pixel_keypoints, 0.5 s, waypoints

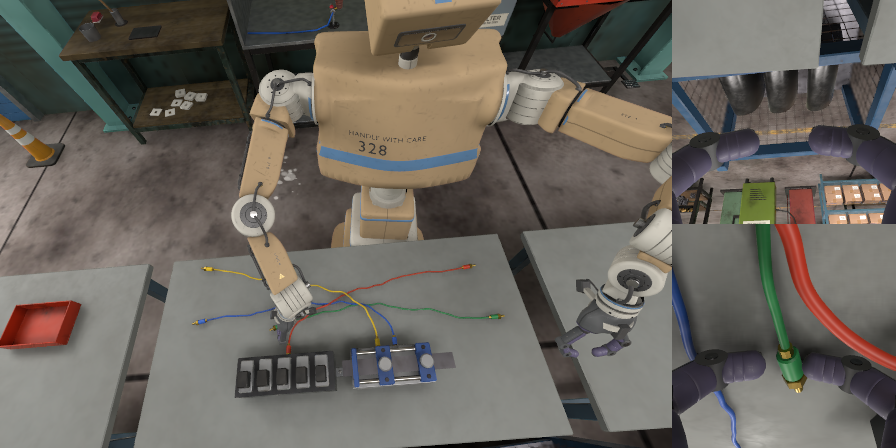R -178 315 945, -31 53 79, 15 85 -51, 21, tips 0 -19 130, 0 19 131. L 509 270 626, 7 83 55, 100 -6 -4, 29, tips 0 23 130, 0 -22 131. Base. Camera 963, -6 -50 -86

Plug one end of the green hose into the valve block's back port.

R450628507441635506442659501t500500500i500500500 L769636500755693500734695500t500500500i500500500 B500500500
